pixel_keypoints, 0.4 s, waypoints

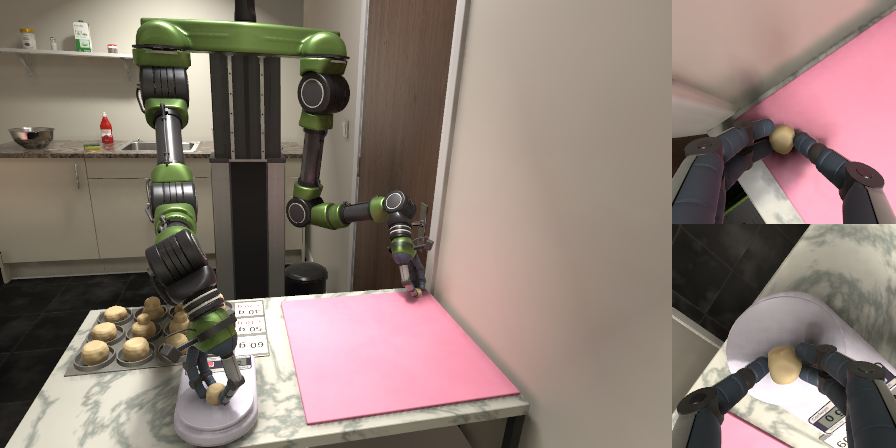R -203 280 709, -4 95 32, -84 -20 50, 24, tips 0 -21 145, 12 19 147, -12 20 146. L 221 179 1166, 32 94 13, -46 27 -85, 18, tips 0 17 146, 12 -18 147, -12 -18 147. Base. Camera 563, 4 -95 -32

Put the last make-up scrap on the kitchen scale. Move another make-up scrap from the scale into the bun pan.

R375645498387744500371731496t500501499i500498500m500499500 L565525494577589497580583491t500498499i500502499m500502499 B500500500
